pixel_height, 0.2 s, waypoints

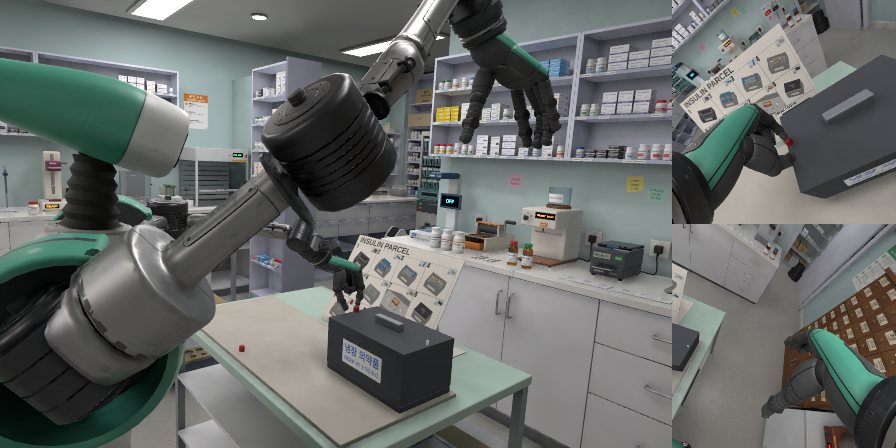R 234 -35 665, 0 100 0, 93 0 38, 96, tips 15 -12 123, 21 106 124, 4 106 125, -13 107 122, -28 104 102. L 52 358 1084, 18 98 1, -78 15 -61, 11, tips 15 -29 124, 15 -67 125, 7 -43 74, -10 -40 66, -22 -39 59. Base. Camera 523, 1 15 99, 100 -4 0

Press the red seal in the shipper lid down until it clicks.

R501138556500500500500 L350303162497500505498t500500500i500504500m500500499r500501500l500500500 B500500500
